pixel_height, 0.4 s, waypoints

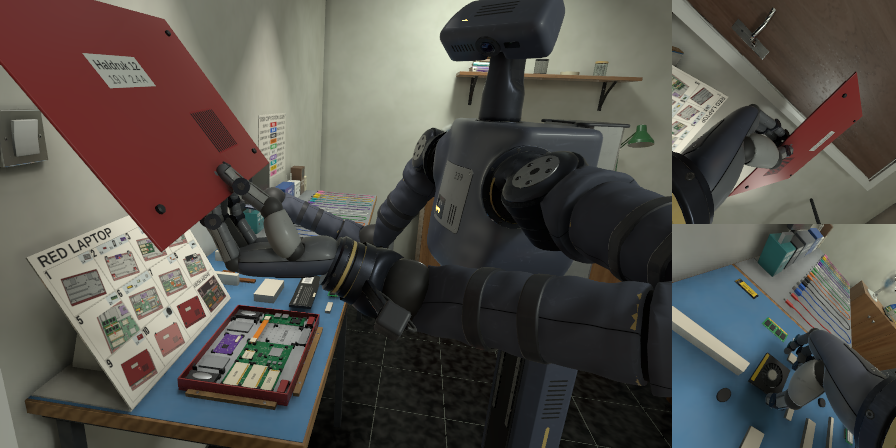R -180 479 1260, -1 100 0, 5 0 100, 49, tips 15 3 124, 15 90 126, 6 44 74, -10 40 66, -22 39 59. L -107 79 393, -51 -86 9, 86 -50 6, 0, tips 15 -41 124, 21 -53 125, 4 -51 125, -12 -48 117, -28 -53 108. Base. Camera 522, 1 29 96, 100 -4 0

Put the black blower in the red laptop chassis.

R274252032499513500501t500500500i500500500m500500499r500500500l500500499 L221178444500500500500t501462477i497523488m501510494r501503499 B500500500
